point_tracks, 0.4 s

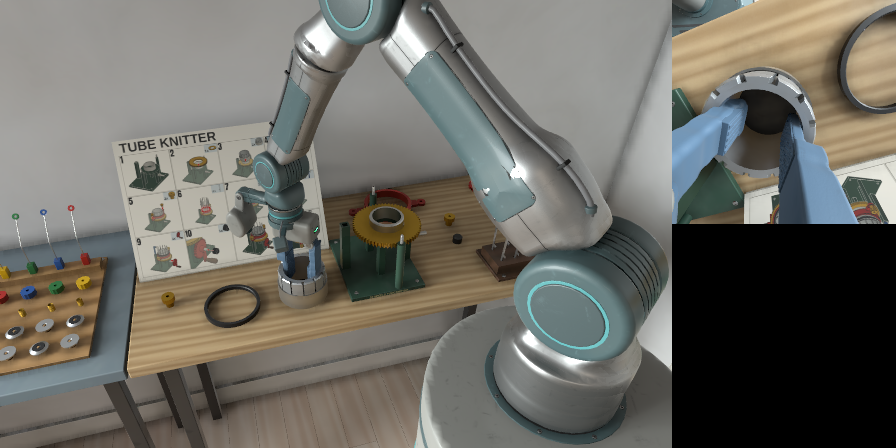R -89 99 1012, 3 80 59, -93 -20 31, 39. Base. Camera 727, -3 -80 -60
0: (286.5, 224.4, 0.940)
1: (304.5, 274.6, 1.002)
2: (278.7, 268.1, 1.021)
base: (0.000, 0.000, 0.000)

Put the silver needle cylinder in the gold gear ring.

0: (286.1, 221.7, 0.937)
1: (313.2, 274.5, 0.992)
2: (269.9, 263.6, 1.023)
